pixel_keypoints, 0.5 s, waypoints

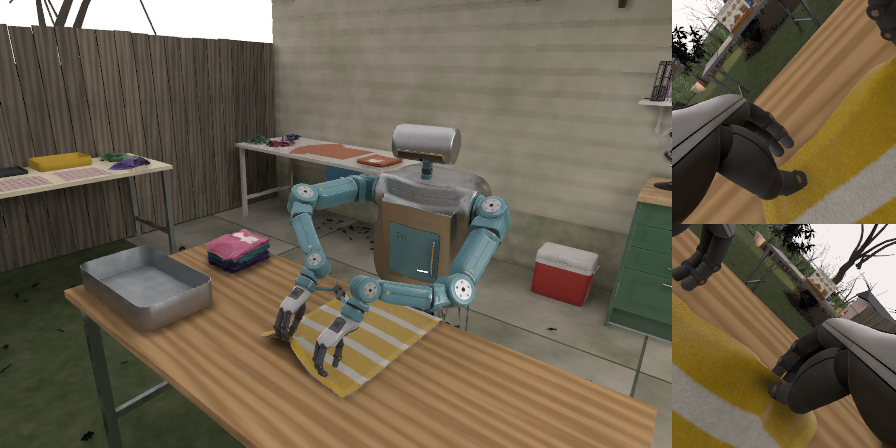R -137 317 1239, -18 97 13, -56 0 -83, 2, tips 16 41 122, 21 58 124, 4 58 124. L -19 370 1131, -5 96 28, 70 -17 70, 31, tips 15 -24 124, 21 -70 125, 4 -70 125. Base. Camera 1576, 2 -94 -34

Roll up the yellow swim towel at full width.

R459604500453663497450664503t501507497i500495498m500497499 L491657500500708506483725499t500507500i500493500m501493500 B500500500
